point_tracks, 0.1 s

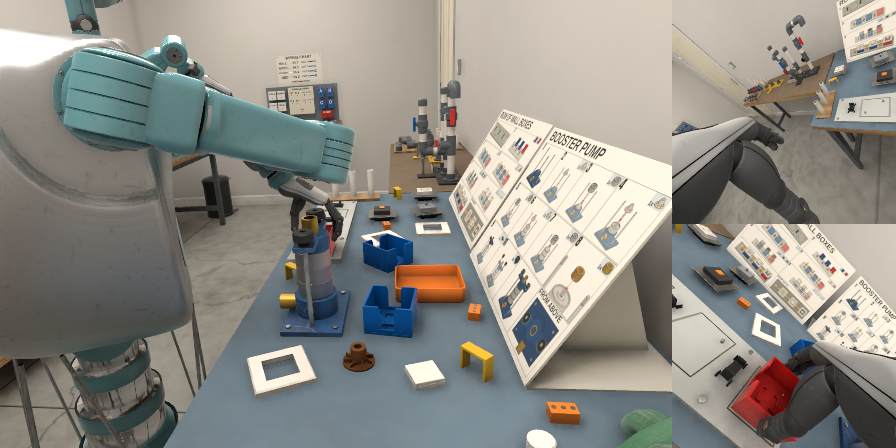R -47 23 992, 6 95 31, 99 -2 -13, 70, tips 15 6 125, 21 90 125, 4 91 125. L -326 -291 1263, 7 95 32, -67 28 -69, 96, tips 15 12 123, 21 -106 124, 4 -106 125. Base. Camera 382, -7 -95 -31
0: (310.4, 181.1, 0.954)
1: (294.9, 233.3, 0.998)
2: (334.0, 232.7, 0.986)
3: (0.015, 0.006, 0.125)
4: (0.021, 0.090, 0.125)
5: (0.004, 0.091, 0.125)
10: (215.3, 78.3, 1.225)
11: (204.2, 124.6, 1.223)
12: (238.3, 119.7, 1.303)
13: (0.015, 0.012, 0.123)
14: (0.021, -0.106, 0.124)
15: (0.004, -0.106, 0.125)
base: (0.000, 0.000, 0.000)

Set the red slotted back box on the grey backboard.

0: (310.4, 181.8, 0.954)
1: (298.2, 233.8, 0.997)
2: (330.8, 233.4, 0.987)
3: (0.015, 0.011, 0.124)
4: (0.021, 0.086, 0.126)
5: (0.004, 0.089, 0.125)
